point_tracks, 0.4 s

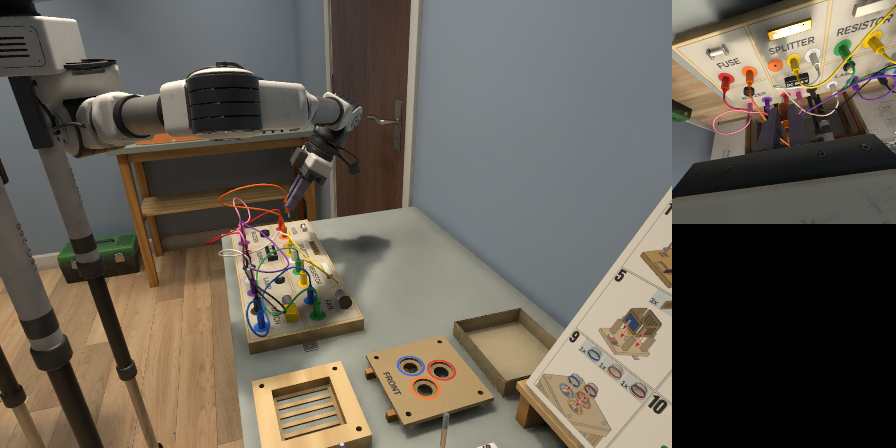R -100 -49 930, -51 83 22, 27 40 -87, 12. Base. Camera 1285, -3 -90 -43
0: (317.2, 154.0, 0.904)
1: (288.7, 198.4, 0.944)
2: (291.3, 203.5, 0.916)
base: (0.000, 0.000, 0.000)

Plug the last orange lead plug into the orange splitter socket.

0: (317.3, 179.4, 0.932)
1: (288.7, 221.9, 0.965)
2: (290.4, 225.4, 0.948)
